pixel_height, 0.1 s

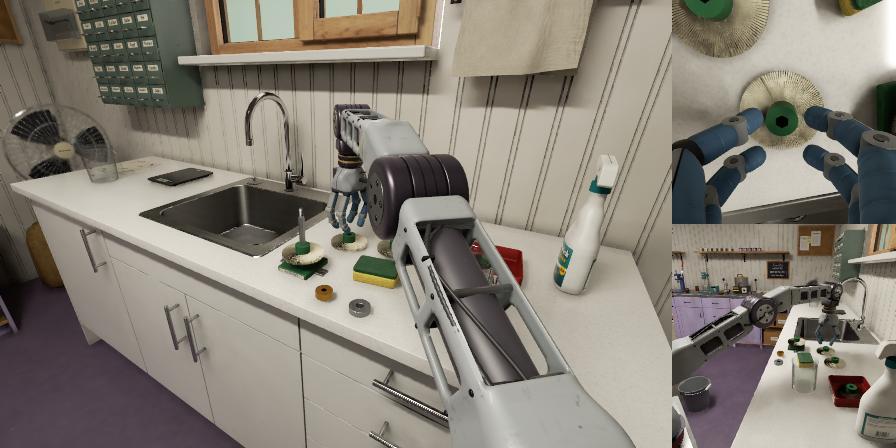R 33 343 772, -1 100 1, -70 0 -72, 33, tips 18 -24 147, 18 24 147, -18 24 147, -18 -24 146. Base. Head -14 24. Camera 407, 0 41 91, 100 0 0

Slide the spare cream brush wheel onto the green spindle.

R348224056500504500495t500504500i500496500m500496500r500503500 B500500500 E501500
